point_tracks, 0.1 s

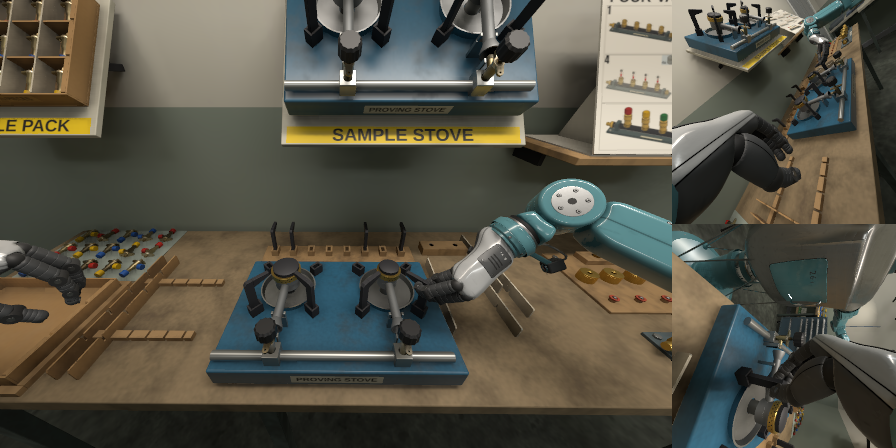R 164 113 403, -49 40 78, -65 43 -63, 4, tips 15 37 125, 21 57 126, 5 56 126. L -385 109 304, 20 72 66, -72 57 -40, 22, tips 15 -28 124, 21 -65 125, 5 -65 125. Base. Head 0 33. Camera 438, 0 -84 -54
0: (496.2, 270.0, 0.309)
1: (428.9, 281.7, 0.410)
2: (423.6, 289.8, 0.395)
3: (0.015, 0.037, 0.125)
4: (0.021, 0.057, 0.126)
5: (0.005, 0.056, 0.126)
10: (-72.7, 245.5, 0.225)
11: (32.2, 314.5, 0.296)
12: (69.8, 292.6, 0.313)
13: (0.015, -0.028, 0.124)
14: (0.021, -0.065, 0.125)
15: (0.005, -0.065, 0.125)
base: (0.000, 0.000, 0.000)
head: (0.000, 0.571)

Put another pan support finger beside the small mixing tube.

0: (497.9, 266.9, 0.306)
1: (429.7, 279.3, 0.407)
2: (424.3, 287.6, 0.392)
3: (0.015, 0.036, 0.125)
4: (0.021, 0.058, 0.126)
5: (0.005, 0.057, 0.126)
10: (-72.6, 245.6, 0.225)
11: (32.1, 314.7, 0.296)
12: (70.0, 292.6, 0.313)
head: (-0.002, 0.572)
